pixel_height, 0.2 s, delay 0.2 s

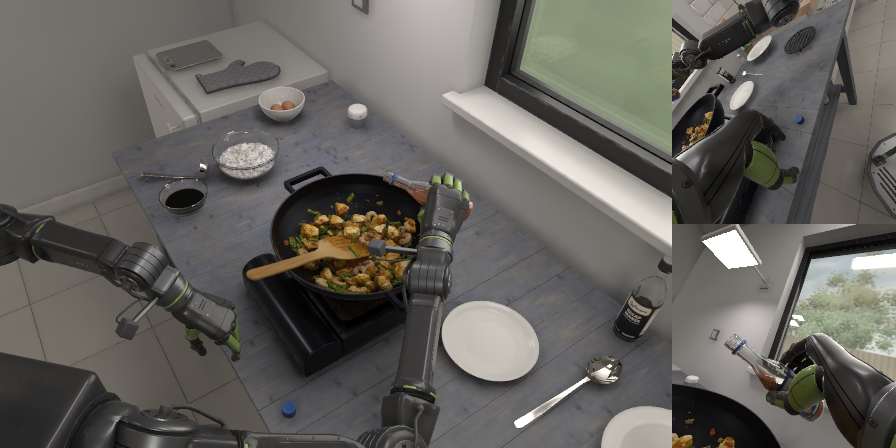R 180 695 805, 6 45 89, 32 -86 41, 37, tips 18 15 125, 21 68 126, 3 66 126, -12 65 121, -28 59 109. L -224 849 544, 0 100 -1, -98 0 21, 30, tips 15 -16 124, 15 -78 125, 7 -44 74, -10 -40 66, -21 -39 59. Camera 984, -1 69 72, 100 1 0

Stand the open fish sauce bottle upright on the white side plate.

R434191297507501526485t501547483i499474491m501485494r500497499l500499500 L217352135500500500499t500501500i500500500m499500500r500500500l500500500
